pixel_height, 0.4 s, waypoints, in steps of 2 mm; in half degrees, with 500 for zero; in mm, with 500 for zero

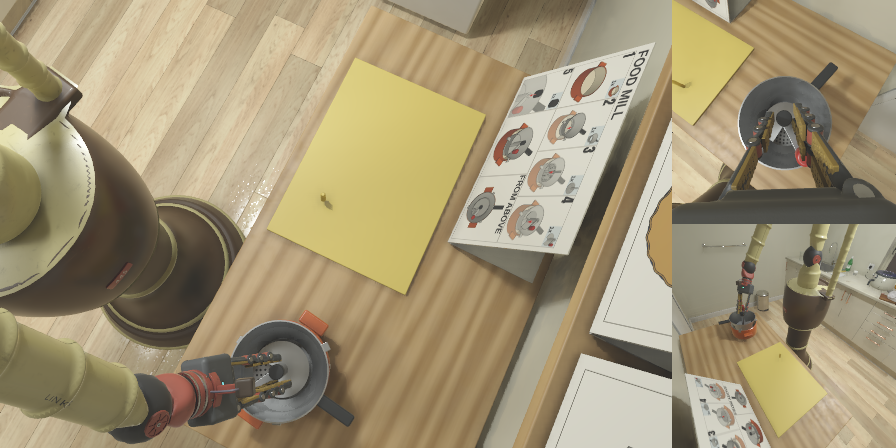R -104 933 -55, 50 86 10, 18 1 -98, 32. Camera 1988, 0 98 21, 100 0 0

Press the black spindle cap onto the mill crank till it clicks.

R270373536500500500515
